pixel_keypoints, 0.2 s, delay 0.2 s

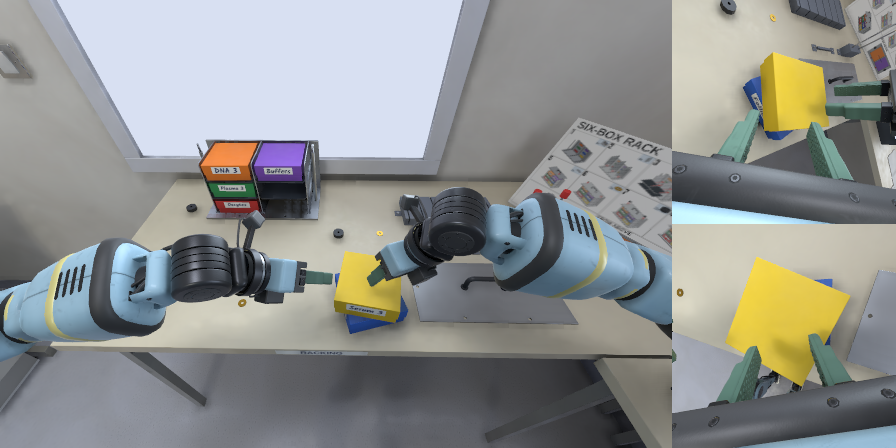R 100 101 529, -31 50 81, 88 -18 44, 55. L -42 100 504, 64 20 75, 77 -4 -64, 55. Base. Head 0 44. Camera 592, 0 -72 -70

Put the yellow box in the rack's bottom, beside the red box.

R616575427547578452578580455 L446554530510570516482564519 B500500500 E499500
